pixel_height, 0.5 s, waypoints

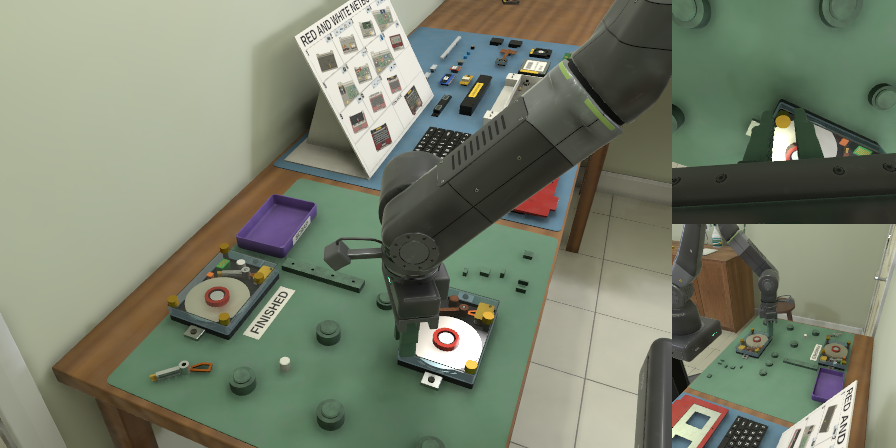R 79 571 527, 0 100 0, -11 0 99, 20. Base. Camera 616, -1 59 81, 100 2 0

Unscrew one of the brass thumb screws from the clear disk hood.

R404338045500476500481 B500500500
